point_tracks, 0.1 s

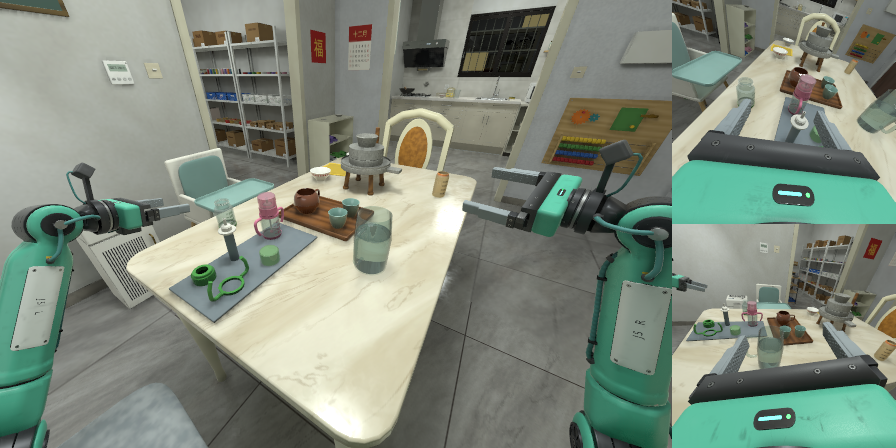R 284 -66 461, -66 -33 68, 70 -59 40, 110. L -416 -46 610, 42 -23 88, 90 17 -39, 94. Base. Camera 1263, 0 -85 -52
0: (566.9, 206.1, 0.380)
1: (467.9, 207.6, 0.436)
2: (499.4, 171.2, 0.487)
10: (110.3, 213.9, 0.504)
11: (184.3, 208.0, 0.587)
12: (155.4, 201.5, 0.632)
base: (0.000, 0.000, 0.000)

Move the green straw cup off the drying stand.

0: (567.1, 206.1, 0.380)
1: (468.0, 207.6, 0.436)
2: (499.6, 171.1, 0.487)
10: (126.4, 205.5, 0.555)
11: (191.5, 205.9, 0.650)
12: (161.1, 201.3, 0.685)
